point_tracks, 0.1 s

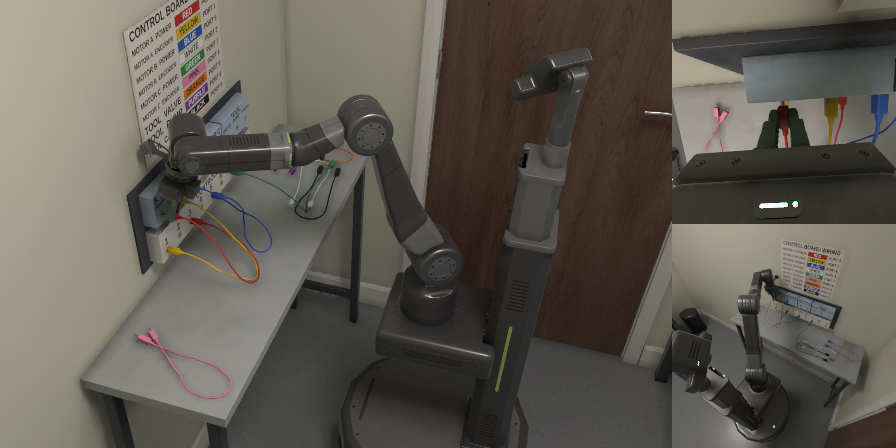R -371 -24 1621, -29 71 64, 29 -57 77, 13. Base. Camera 1177, 1 -80 -60
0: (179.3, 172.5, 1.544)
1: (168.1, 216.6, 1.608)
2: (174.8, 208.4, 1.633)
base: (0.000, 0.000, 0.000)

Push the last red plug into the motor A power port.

0: (177.0, 171.9, 1.545)
1: (167.1, 214.3, 1.614)
2: (171.3, 209.4, 1.630)
